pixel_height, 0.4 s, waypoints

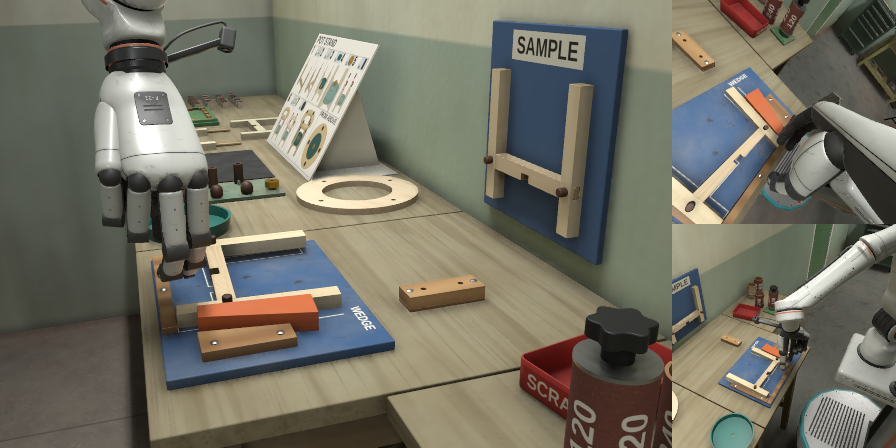R -199 274 727, -18 96 22, 42 28 -87, 54, tips 22 29 176, 34 104 178, 9 104 178, -14 57 94, -30 56 85. Base. Camera 362, -1 33 94, 100 2 0

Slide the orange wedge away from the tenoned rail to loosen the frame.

R168272070498534502500t500500500i500500500r500500500l500500500 B500500500
